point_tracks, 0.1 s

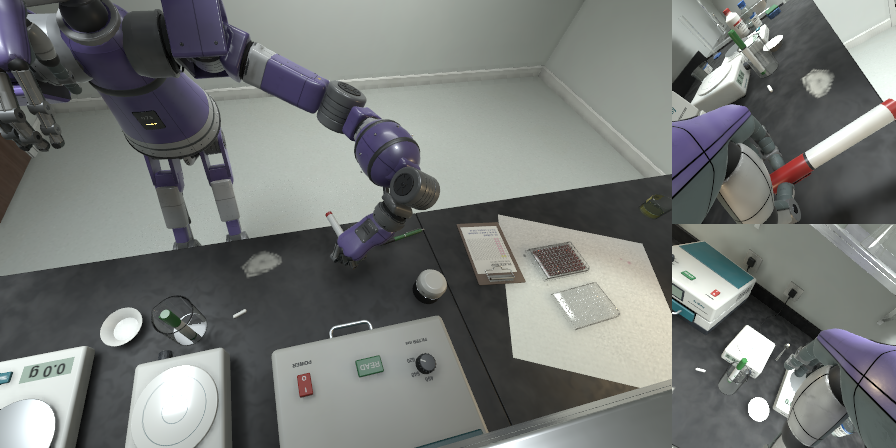R -369 -152 409, -6 57 82, 21 81 -54, 96, tips 15 -12 123, 21 106 124, 4 106 125, -13 107 122. L 34 77 683, -5 57 82, 87 -38 32, 4, tips 18 -32 107, 19 -57 106, 7 -45 63, -10 -42 56. Camera 654, 5 -57 -82
0: (-19.7, 7.2, 0.310)
1: (72.1, 85.5, 0.440)
2: (48.1, 138.2, 0.377)
3: (0.015, -0.012, 0.123)
4: (0.021, 0.106, 0.124)
5: (0.004, 0.106, 0.125)
6: (-0.013, 0.107, 0.122)
10: (356.0, 227.2, 0.584)
11: (354.8, 255.0, 0.686)
12: (345.8, 259.4, 0.679)
13: (0.018, -0.032, 0.107)
14: (0.019, -0.057, 0.106)
15: (0.007, -0.045, 0.063)
16: (-0.010, -0.042, 0.056)

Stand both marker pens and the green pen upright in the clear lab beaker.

0: (-20.1, 7.1, 0.310)
1: (71.8, 85.5, 0.440)
2: (47.8, 138.2, 0.377)
10: (347.3, 217.8, 0.554)
11: (347.0, 251.3, 0.652)
12: (338.5, 254.2, 0.646)
13: (0.018, -0.039, 0.102)
14: (0.020, -0.052, 0.104)
15: (0.007, -0.045, 0.062)
